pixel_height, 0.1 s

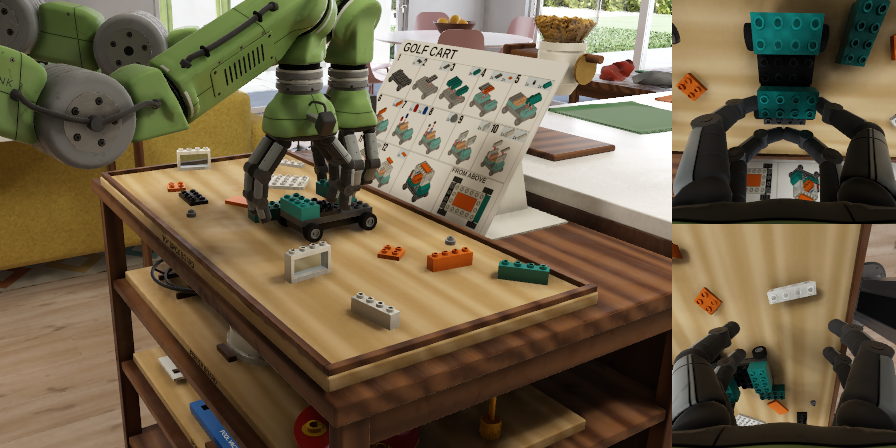R -45 301 928, 0 100 0, -89 0 -46, 99, tips 18 -57 147, 18 58 147, -18 57 147, -18 -57 147. L 19 321 1086, 0 100 0, -54 0 84, 56, tips 18 40 146, 18 -33 146, -18 -5 139, -18 5 139. Base. Camera 404, 0 34 94, 100 -1 0

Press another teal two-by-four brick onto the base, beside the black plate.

R299202104500500500499t500500500i500500500m500500500r500501500 L346188076500499500485t500462488i500549477m500517491r500483491 B500500500
